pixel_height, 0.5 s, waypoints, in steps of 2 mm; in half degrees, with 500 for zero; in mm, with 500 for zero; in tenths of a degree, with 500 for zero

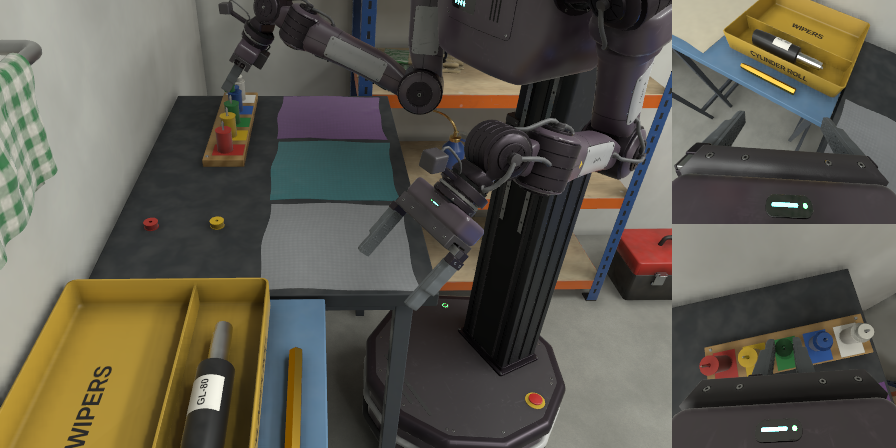R -241 505 1256, -54 84 6, 11 0 99, 25. L 79 489 572, -63 71 -32, -45 0 89, 110. Base. Camera 1422, 1 58 81, 100 -1 0

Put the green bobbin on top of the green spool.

R229087453500500500497 L390270467 B500500500
